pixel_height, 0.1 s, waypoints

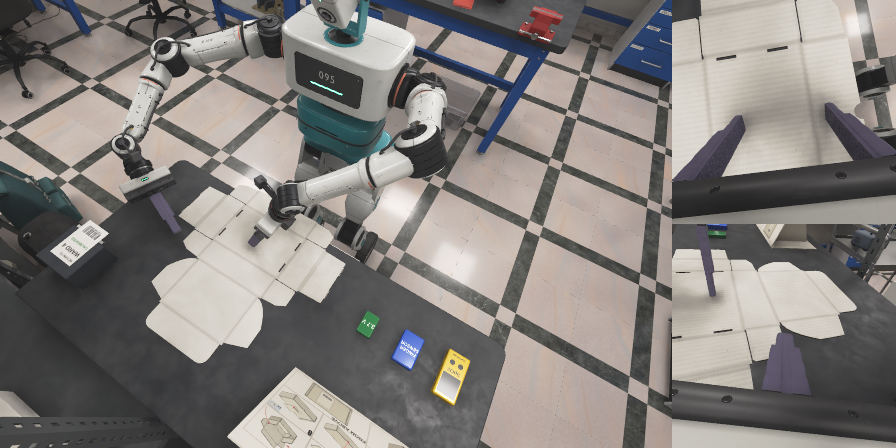R -406 796 455, 53 47 -71, -80 0 -60, 0. L -162 828 484, -37 90 22, 52 0 85, 111. Base. Camera 847, 5 85 52, 100 -6 0

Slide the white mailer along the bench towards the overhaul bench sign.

R177230034500500500500 L278213011499501499501 B500500500
